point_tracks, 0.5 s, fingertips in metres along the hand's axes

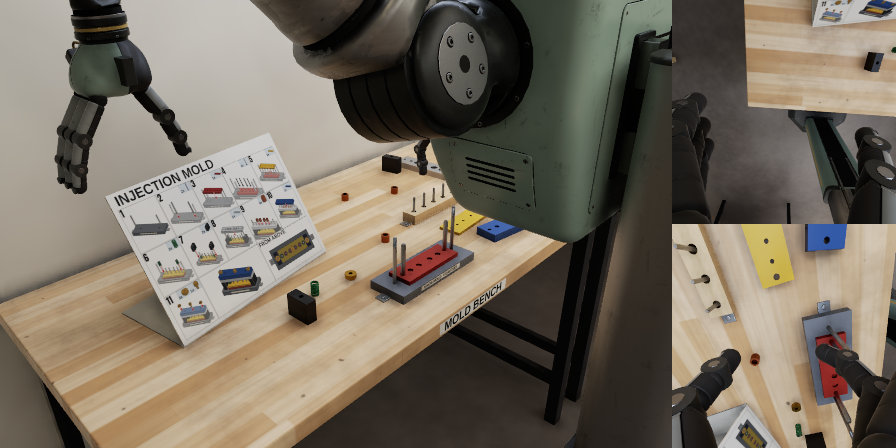R 233 -115 1305, 6 92 40, 58 29 -76, 68, tips 0 -49 145, 23 103 129, 0 36 147, -23 103 129. L -262 -82 727, 4 89 45, 72 -33 61, 126, tips 0 76 145, 23 -74 147, 0 -74 147, -23 -74 147. Base. Camera 655, -4 -89 -45
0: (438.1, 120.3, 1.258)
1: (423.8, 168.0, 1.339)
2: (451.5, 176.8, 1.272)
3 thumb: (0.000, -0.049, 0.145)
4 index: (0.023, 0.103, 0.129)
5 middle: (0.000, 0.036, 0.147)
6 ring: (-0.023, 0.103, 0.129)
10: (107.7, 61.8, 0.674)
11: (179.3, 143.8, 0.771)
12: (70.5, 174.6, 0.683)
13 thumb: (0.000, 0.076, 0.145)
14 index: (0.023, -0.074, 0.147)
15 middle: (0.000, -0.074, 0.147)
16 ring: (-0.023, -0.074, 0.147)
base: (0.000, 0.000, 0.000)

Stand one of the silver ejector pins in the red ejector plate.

0: (443.0, 109.1, 1.366)
1: (435.9, 155.6, 1.433)
2: (449.8, 160.1, 1.390)
3 thumb: (0.000, -0.033, 0.145)
5 middle: (0.000, 0.018, 0.147)
6 ring: (-0.023, 0.102, 0.129)
10: (107.7, 61.8, 0.673)
11: (179.3, 143.8, 0.771)
12: (70.5, 174.6, 0.683)
